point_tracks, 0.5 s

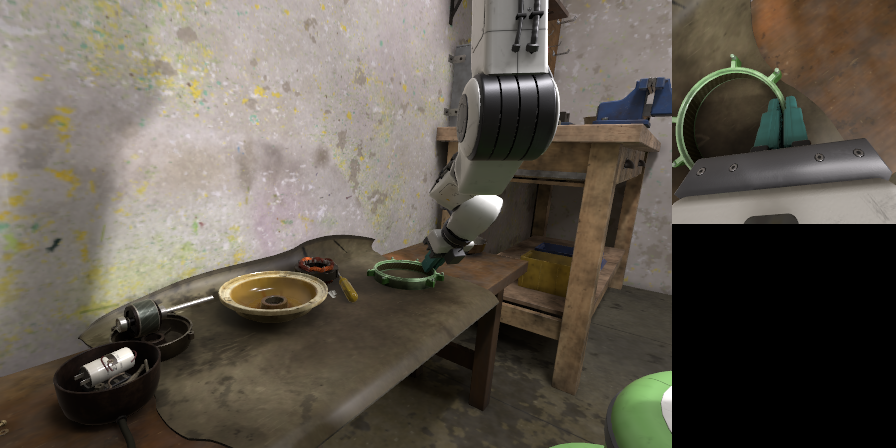R 233 102 916, -25 60 76, 94 -3 33, 8. Camera 766, 3 -98 -20
0: (452.5, 236.3, 0.825)
1: (423.9, 264.4, 0.912)
2: (433.8, 263.6, 0.921)

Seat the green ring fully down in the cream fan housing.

0: (451.2, 225.4, 0.818)
1: (424.4, 254.7, 0.907)
2: (431.4, 254.2, 0.913)
